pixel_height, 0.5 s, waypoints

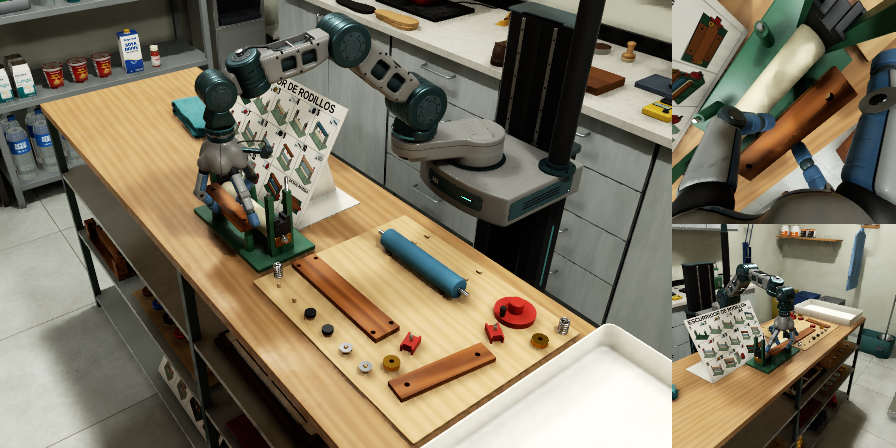R -240 775 1221, 0 100 0, -83 0 -56, 38, tips 0 -29 156, 125 0 136, 0 28 156, -125 0 137. Base. Camera 875, 0 56 83, 100 0 0

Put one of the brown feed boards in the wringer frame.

R227205091500500500485t500514494i500500500m500475488r500500500 B500500500
